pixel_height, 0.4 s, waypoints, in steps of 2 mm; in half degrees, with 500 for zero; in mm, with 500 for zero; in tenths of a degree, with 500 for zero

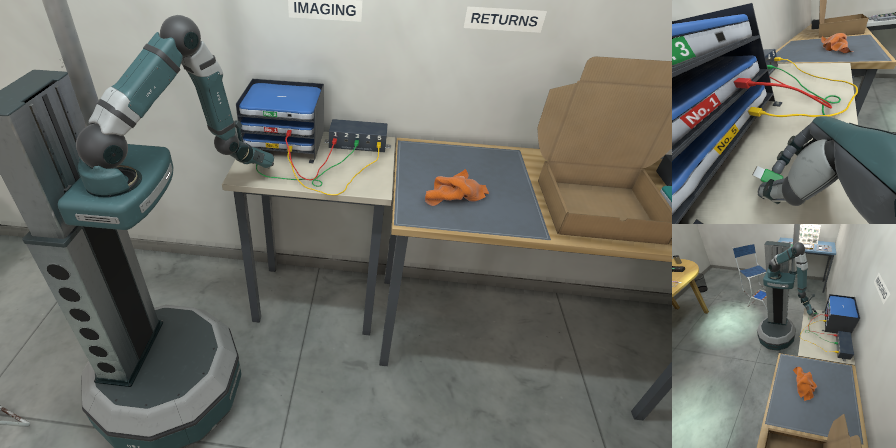R -243 913 1438, -14 70 70, 96 27 -7, 9, tips 19 16 126, 20 40 116, 5 40 64. Base. Camera 1740, 1 64 77, 100 -2 0

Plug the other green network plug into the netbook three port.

R264142454497500500491t501507499i499495497m500501500 B500500500
